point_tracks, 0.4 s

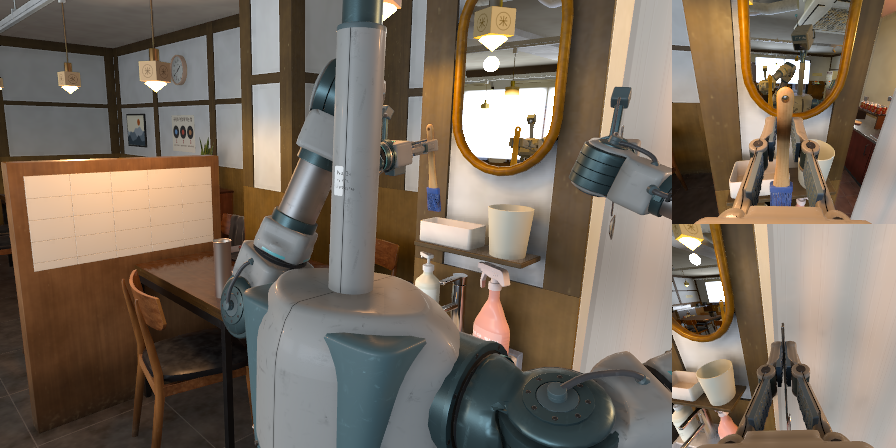R 499 -135 848, 58 -26 78, 82 13 -56, 2. L 215 -184 1133, 80 -26 54, 59 16 -79, 16. Base. Camera 728, 1 -98 -20
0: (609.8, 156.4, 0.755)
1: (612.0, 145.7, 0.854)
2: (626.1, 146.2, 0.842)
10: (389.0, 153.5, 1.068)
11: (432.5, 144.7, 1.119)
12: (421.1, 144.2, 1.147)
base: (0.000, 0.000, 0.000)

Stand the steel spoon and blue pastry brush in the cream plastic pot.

0: (610.2, 156.4, 0.755)
1: (612.9, 145.7, 0.853)
2: (626.0, 146.2, 0.842)
10: (401.1, 147.4, 1.096)
11: (447.1, 138.8, 1.131)
12: (442.0, 138.7, 1.149)
